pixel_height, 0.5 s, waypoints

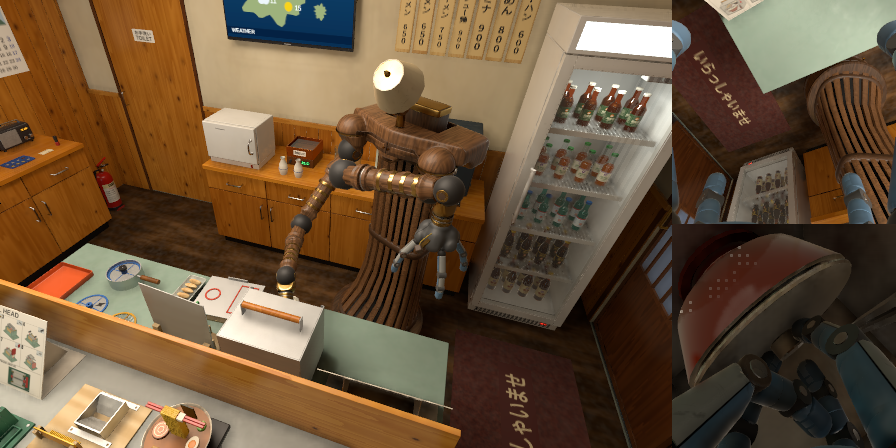R -155 1208 818, 6 51 -86, -3 -86 -51, 0, tips 0 35 121, 24 0 185, 0 33 179, -20 3 185. L 319 777 826, 0 100 1, -100 0 -5, 195, tips 0 110 179, 110 0 179, 0 -110 179, -110 0 179. Base. Camera 1319, 2 60 80, 100 -3 0

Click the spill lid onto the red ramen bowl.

R285346110t500500500i490501496m500500500r509499496 L428266542 B500500500
